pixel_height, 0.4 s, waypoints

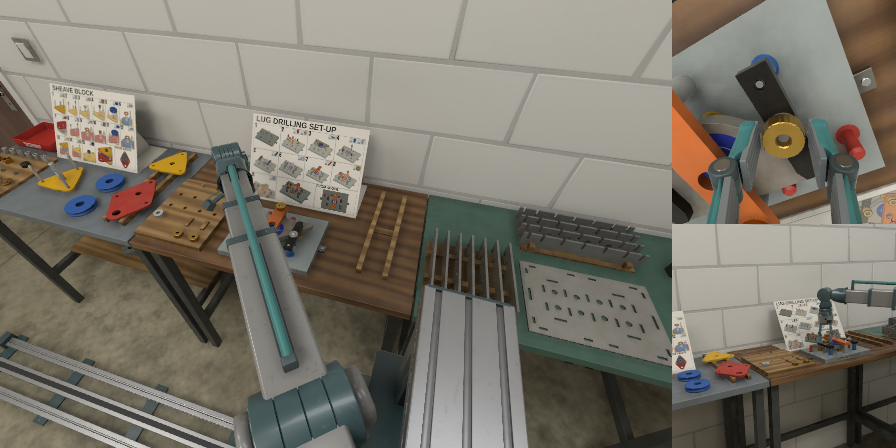R -281 693 694, 1 100 0, -75 1 66, 37. Base. Camera 786, 0 72 70, 100 0 0

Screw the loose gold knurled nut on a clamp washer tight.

R245218093500545500483 B499500500
